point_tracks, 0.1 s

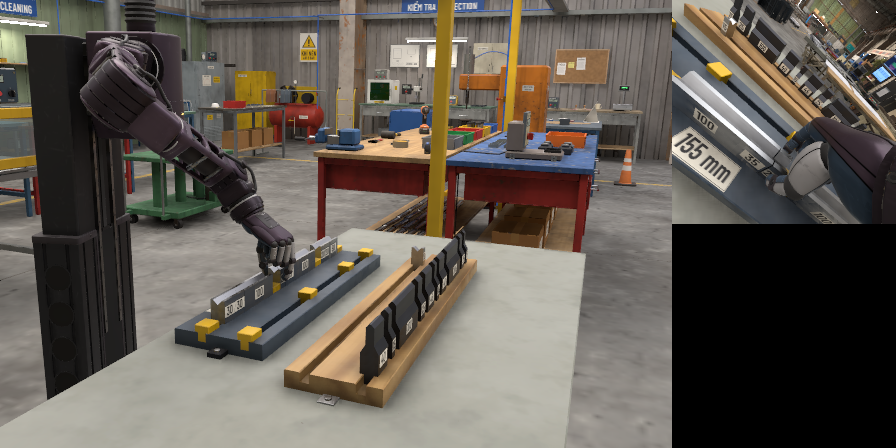R -111 91 1177, -2 97 23, 93 11 -36, 15, tips 14 20 104, 13 57 106, 6 38 53, -8 36 47, -19 35 43. Base. Camera 404, 2 -98 -22
0: (275.5, 208.9, 1.150)
1: (267.0, 270.7, 1.183)
2: (283.9, 273.3, 1.171)
3: (0.014, 0.020, 0.104)
4: (0.013, 0.057, 0.106)
5: (0.006, 0.038, 0.053)
6: (-0.008, 0.036, 0.047)
7: (-0.019, 0.035, 0.043)
base: (0.000, 0.000, 0.000)

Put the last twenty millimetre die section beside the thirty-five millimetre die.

0: (275.5, 207.7, 1.148)
1: (264.7, 269.2, 1.184)
2: (286.3, 272.4, 1.167)
3: (0.013, 0.012, 0.104)
4: (0.013, 0.066, 0.105)
5: (0.006, 0.037, 0.057)
6: (-0.008, 0.036, 0.050)
7: (-0.019, 0.034, 0.046)
